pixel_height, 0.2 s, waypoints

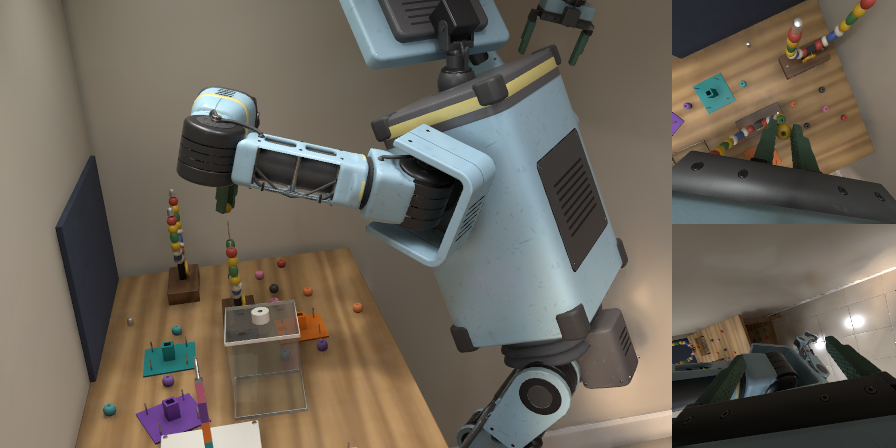R 452 282 1638, -29 94 19, 96 28 8, 110. L -264 514 1428, -23 97 12, 47 0 88, 20. Base. Camera 765, -2 37 93, 100 6 0

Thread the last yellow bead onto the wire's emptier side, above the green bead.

R547053483 L225208242500500500480 B500500500
